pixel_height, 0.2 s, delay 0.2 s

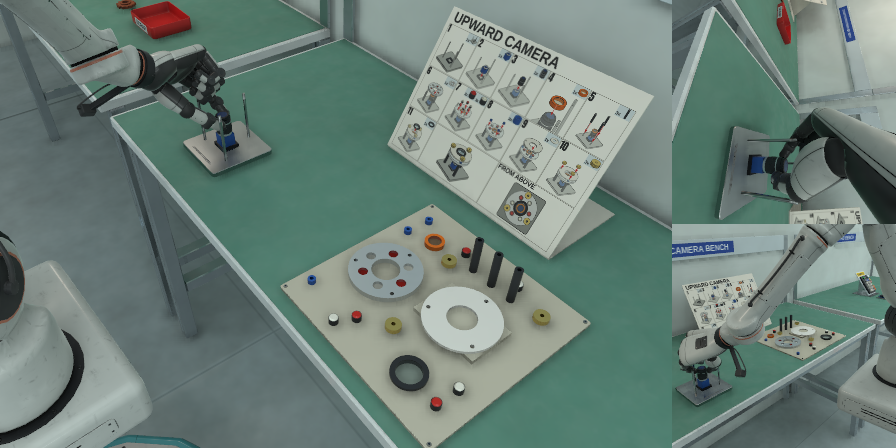R -237 643 1015, 64 77 4, 1 -6 100, 12, tips 20 44 176, 22 92 178, 9 62 96, -14 57 86, -30 57 77. Camera 720, 0 68 73, 100 0 0

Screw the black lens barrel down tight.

R217116075499566499488t502509498i502487497m500501493r499501495l500502496
